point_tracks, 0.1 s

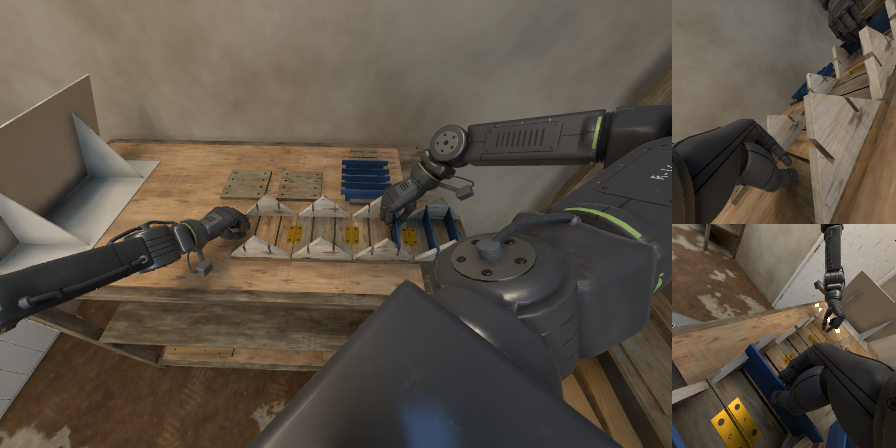R 138 0 592, 4 65 76, -97 21 -13, 0, tips 12 33 104, 17 47 105, 3 44 105, -10 40 102, -23 42 91. L -223 16 620, 22 30 93, -48 86 -16, 0, tips 13 -30 105, 13 -49 105, 5 -37 62, -8 -34 56, -18 -33 50. Base. Head -44 50. Camera 526, 0 -64 -77
0: (402.5, 183.4, 0.500)
1: (398.4, 222.0, 0.593)
2: (390.3, 223.9, 0.590)
3: (0.012, 0.033, 0.104)
4: (0.017, 0.047, 0.105)
5: (0.003, 0.044, 0.105)
6: (-0.010, 0.040, 0.102)
7: (-0.023, 0.042, 0.091)
10: (210.1, 213.4, 0.509)
11: (241.3, 233.3, 0.618)
12: (245.7, 226.2, 0.622)
13: (0.013, -0.030, 0.105)
14: (0.013, -0.049, 0.105)
15: (0.005, -0.037, 0.062)
16: (-0.008, -0.034, 0.056)
17: (-0.018, -0.033, 0.050)
base: (0.000, 0.000, 0.000)
head: (-0.773, 0.880)

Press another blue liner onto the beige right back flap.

0: (404.8, 185.8, 0.507)
1: (397.8, 223.9, 0.600)
2: (389.8, 225.4, 0.597)
3: (0.011, 0.043, 0.100)
4: (0.017, 0.040, 0.102)
5: (0.003, 0.041, 0.104)
6: (-0.010, 0.039, 0.102)
10: (211.0, 214.7, 0.513)
11: (240.5, 236.5, 0.621)
12: (247.4, 225.2, 0.627)
13: (0.011, -0.018, 0.107)
15: (0.005, -0.036, 0.062)
